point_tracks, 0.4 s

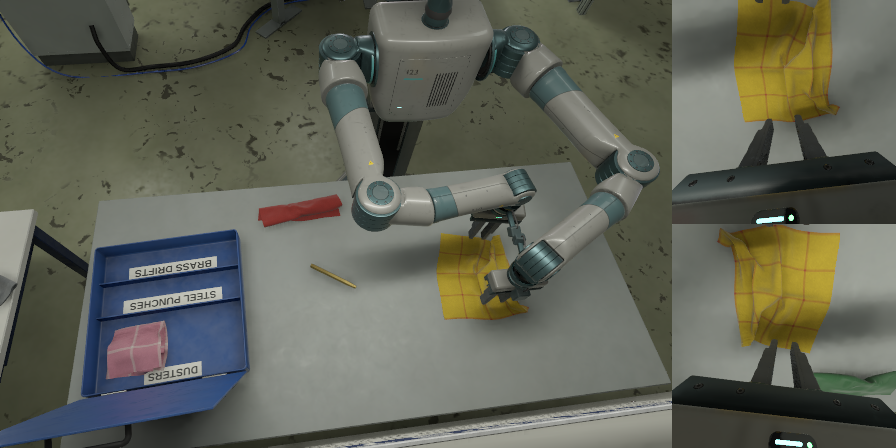R 411 29 1193, -4 44 90, -100 -7 -1, 25. L 423 199 1107, -4 46 89, 99 -9 9, 40. Base. Camera 2045, 4 -45 -89
0: (492.7, 213.8, 1.086)
1: (484.7, 233.5, 1.194)
2: (469.3, 232.4, 1.193)
10: (511.0, 282.1, 1.000)
11: (503.0, 295.8, 1.109)
12: (481.6, 298.2, 1.104)
base: (0.000, 0.000, 0.000)

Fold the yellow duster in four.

0: (499.6, 223.8, 1.130)
1: (490.0, 243.8, 1.235)
2: (478.3, 239.7, 1.240)
10: (509.5, 284.6, 1.050)
11: (502.2, 297.2, 1.159)
12: (481.6, 299.5, 1.154)
